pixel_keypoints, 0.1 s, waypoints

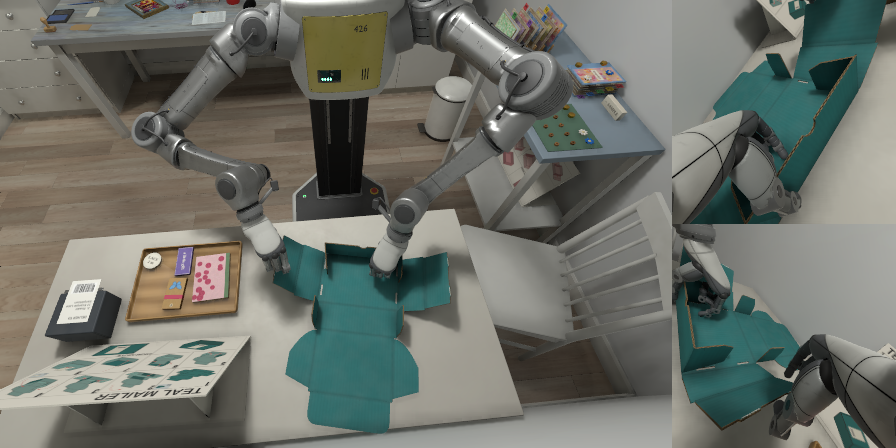R -150 102 833, 6 65 76, 52 63 -58, 22, tips 15 24 122, 17 78 124, 7 47 80, -11 43 71. L 132 120 921, 12 37 92, 50 -83 26, 35, tips 12 -8 133, 18 -72 133, 7 -47 79, -11 -43 70. Base. Camera 873, -1 -52 -86

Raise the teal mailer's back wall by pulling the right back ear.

R427513486435548485440562490t500503499i500497499m500500500r500500500 L543547515549547515538576514t500499500i499474503m500500500r500500500 B500500500
